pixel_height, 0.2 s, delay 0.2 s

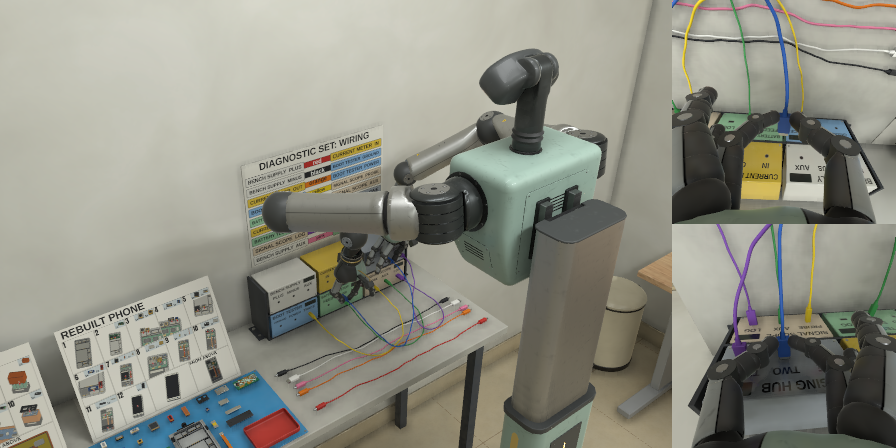R 150 1158 1760, -12 99 5, -79 -7 -61, 9, tips 0 -15 143, 23 78 145, 0 12 145, -23 78 145. L 1 1135 1527, -10 98 15, -82 0 -57, 9, tips 0 15 144, 23 -77 145, 0 -12 146, -23 -78 145. Base. Camera 1299, -1 50 86, 100 3 0

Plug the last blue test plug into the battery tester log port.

R388256142500496501491t500527485i500500500m500460472r500501499 L345296164500500500491t500478489i500499500m500536477r500500500 B500500500
